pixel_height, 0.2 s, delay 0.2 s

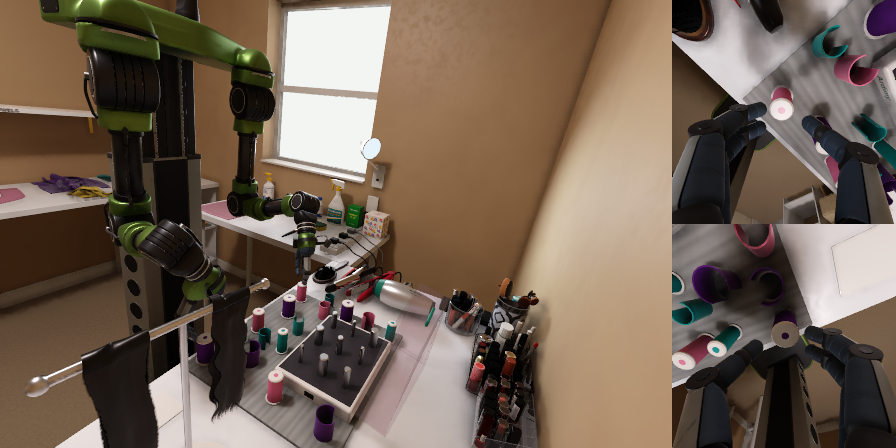R -248 489 593, 0 100 0, -75 0 -66, 46, tips 0 -32 146, 12 31 147, -12 31 147. L -49 489 883, 0 100 0, 28 0 -96, 39, tips 0 29 146, 12 -27 147, -12 -27 147. Base. Camera 593, 4 32 95, 99 -12 0

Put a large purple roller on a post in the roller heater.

R205334080500500500501t500500501i500500500m500500500 L302275103500500500501t500500500i500500500m500500500 B500500500
